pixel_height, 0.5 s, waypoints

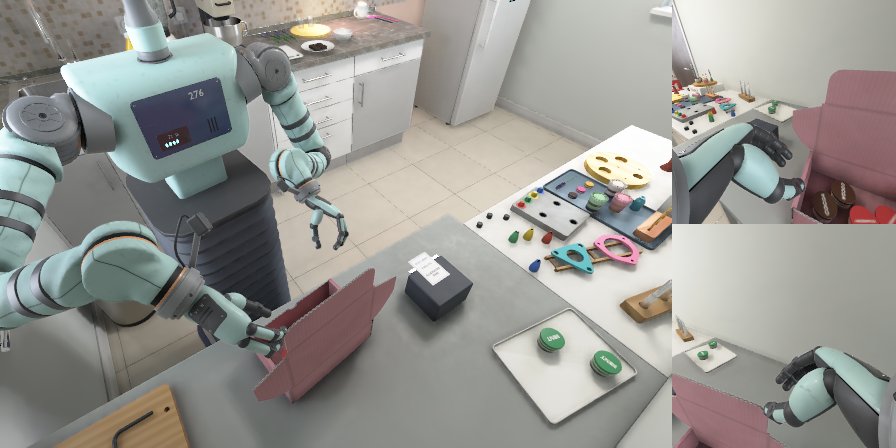R -92 435 236, 49 79 37, 60 0 -80, 26, tips 12 20 104, 18 58 105, 4 59 105. L -22 579 508, -6 72 -69, -100 -1 7, 26, tips 13 -20 104, 18 -59 105, 4 -58 105. Base. Camera 775, 0 71 70, 100 0 0

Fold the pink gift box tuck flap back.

R302324278500499500493t501505500i500497500m500498500 L327243196500500500501t500500500i500500500m500500500 B500500500
